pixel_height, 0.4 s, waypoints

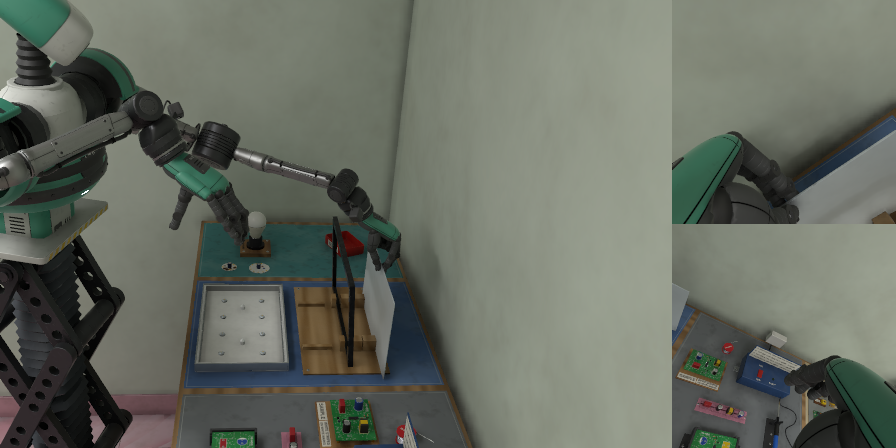R -177 544 1087, 0 100 0, 99 0 -17, 96, tips 15 -12 123, 21 106 124, 4 106 125, -13 107 122, -28 104 102. L 164 813 1484, 0 100 -1, -99 0 -11, 0, tips 14 -41 124, 22 -52 126, 6 -52 125, -10 -41 57, -21 -40 52. Base. Camera 1015, 3 43 90, 100 -7 0

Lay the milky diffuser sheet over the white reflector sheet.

R207227471 L387209347500500500500t506468482i497518492m499516491r499498498l500499498 B500500500
